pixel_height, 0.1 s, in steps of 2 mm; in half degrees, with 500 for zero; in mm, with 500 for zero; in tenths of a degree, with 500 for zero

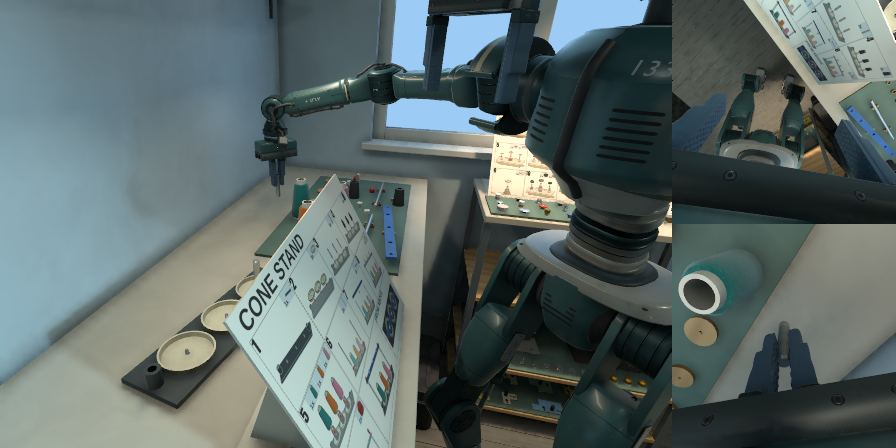R -160 367 1072, 1 100 1, -83 1 -56, 12. L 150 38 469, 0 100 0, -43 0 90, 110. Base. Camera 1295, 1 42 91, 100 -3 0

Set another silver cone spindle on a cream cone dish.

R265185465500487500488 L464084629 B500500500
